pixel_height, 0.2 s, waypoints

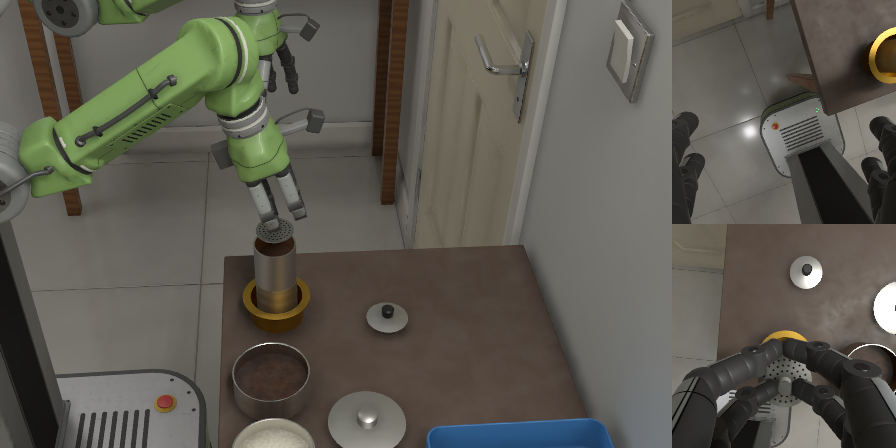R -55 716 886, 28 96 6, 20 1 -98, 0, tips 18 -7 146, 18 6 146, -18 13 147, -18 -12 147. L -94 694 1114, 6 99 -12, -29 -9 -95, 126, tips 18 74 147, 18 -74 147, -18 -74 147, -18 74 147. Base. Camera 907, 1 64 77, 100 -2 0

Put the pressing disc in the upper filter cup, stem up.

R284212190500500501500t500501500i500497499m500494498r500506498 L265104213 B500500500
